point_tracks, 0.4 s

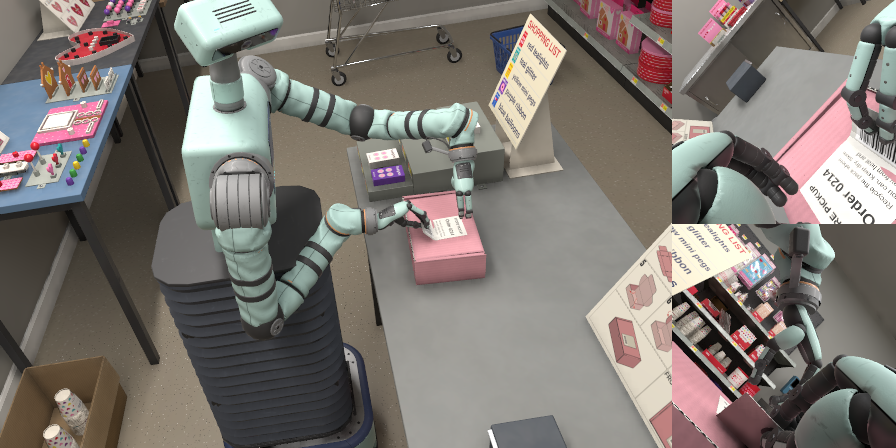R 207 -1 1446, 83 41 37, 55 -66 -51, 0, tips 12 34 104, 18 41 105, 2 42 105. L 295 -34 1432, 12 78 62, -3 -62 79, 24, tips 13 -21 104, 18 -58 105, 4 -58 105. Base. Camera 1832, -12 -77 -63
0: (381.6, 201.0, 1.402)
1: (419.8, 225.4, 1.451)
2: (425.1, 219.9, 1.441)
3: (0.012, 0.034, 0.104)
4: (0.018, 0.041, 0.105)
5: (0.002, 0.042, 0.105)
10: (460.8, 165.9, 1.359)
11: (458.9, 203.0, 1.450)
12: (462.6, 214.3, 1.415)
13: (0.013, -0.021, 0.104)
14: (0.018, -0.058, 0.105)
15: (0.004, -0.058, 0.105)
base: (0.000, 0.000, 0.000)

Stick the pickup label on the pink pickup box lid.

0: (381.5, 201.2, 1.401)
1: (419.5, 225.6, 1.451)
2: (424.8, 220.1, 1.441)
3: (0.016, 0.055, 0.094)
4: (0.015, 0.026, 0.097)
5: (0.004, 0.034, 0.100)
10: (460.5, 166.4, 1.358)
11: (458.8, 203.5, 1.450)
12: (462.6, 215.1, 1.414)
13: (0.013, -0.020, 0.104)
14: (0.018, -0.059, 0.105)
